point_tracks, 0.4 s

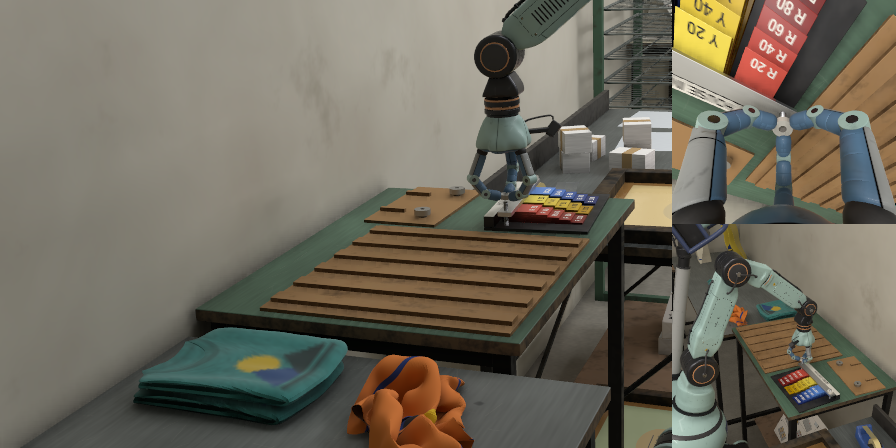R 295 -43 1938, 8 96 26, -37 28 -89, 17, tips 0 -17 132, 14 7 132, -15 8 132. Base. Camera 559, -7 -96 -27
0: (502.2, 130.2, 1.906)
1: (507.8, 195.6, 1.955)
2: (502.7, 201.1, 1.922)
3: (0.000, -0.017, 0.132)
4: (0.014, 0.007, 0.132)
5: (-0.015, 0.008, 0.132)
base: (0.000, 0.000, 0.000)

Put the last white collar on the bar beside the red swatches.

0: (502.3, 132.8, 1.908)
1: (506.9, 199.2, 1.949)
2: (503.8, 202.5, 1.930)
3: (0.000, -0.015, 0.131)
4: (0.011, 0.005, 0.131)
5: (-0.011, 0.005, 0.130)
